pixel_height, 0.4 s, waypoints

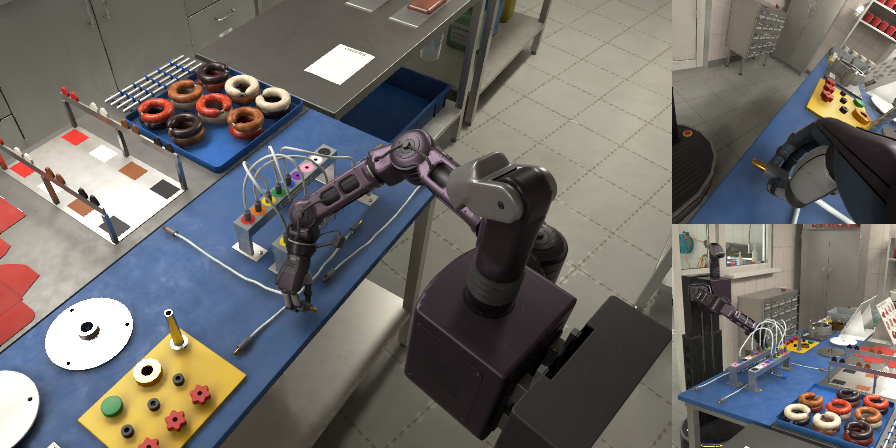R -67 1046 743, 20 97 -13, -55 0 -83, 10, tips 12 27 104, 21 49 105, 6 50 105, -8 34 48, -18 35 43. Base. Camera 1077, 0 73 68, 100 0 0

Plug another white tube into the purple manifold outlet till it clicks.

R291283110512501514490t503517494i498492497m499493497r500500500l500501499 B500500500
